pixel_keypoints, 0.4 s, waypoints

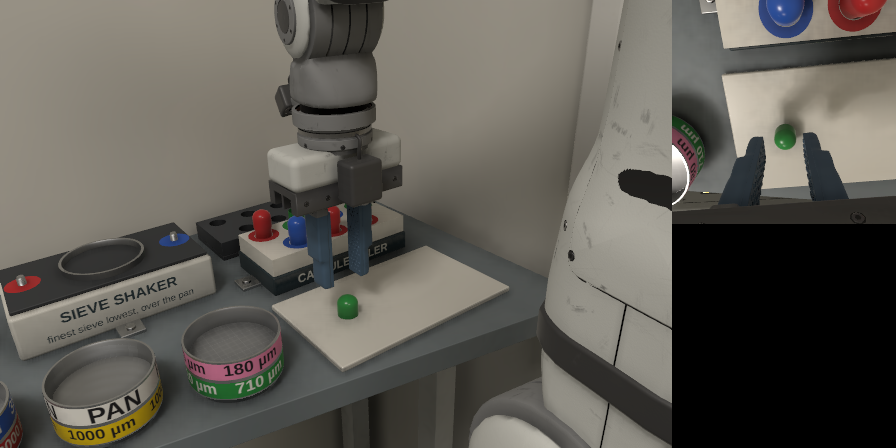R 5 40 523, 5 91 41, 83 -26 50, 29. Camera 305, -5 -91 -41

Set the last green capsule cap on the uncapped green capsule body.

R503396500488592498529568499
